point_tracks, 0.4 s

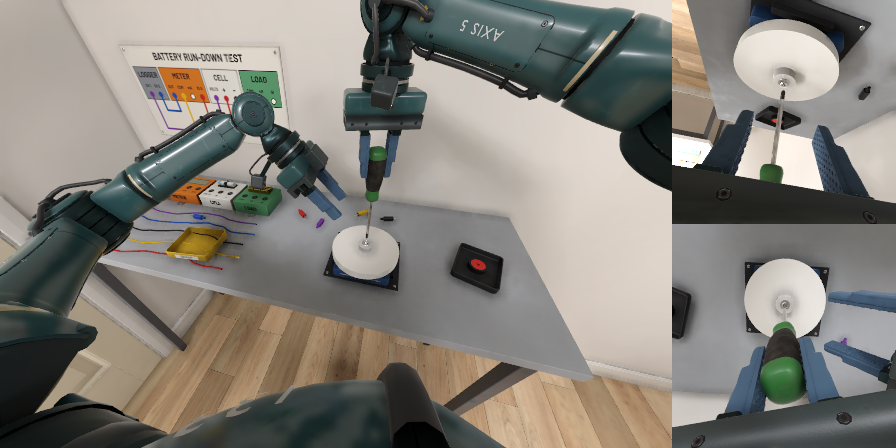R 69 -96 392, 1 76 65, -100 4 -3, 29. L 2 -42 451, 65 64 42, 17 -65 74, 56. Base. Camera 1244, 0 -76 -65
0: (383.2, 89.6, 0.314)
1: (388.1, 168.0, 0.393)
2: (360.3, 168.8, 0.391)
10: (292.7, 156.7, 0.401)
11: (338.7, 191.9, 0.479)
12: (332.6, 213.9, 0.423)
base: (0.000, 0.000, 0.000)

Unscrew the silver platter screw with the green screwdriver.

0: (386.2, 89.5, 0.314)
1: (380.3, 170.7, 0.385)
2: (372.3, 166.4, 0.397)
10: (292.9, 156.8, 0.401)
11: (338.8, 192.0, 0.479)
12: (332.7, 214.0, 0.423)
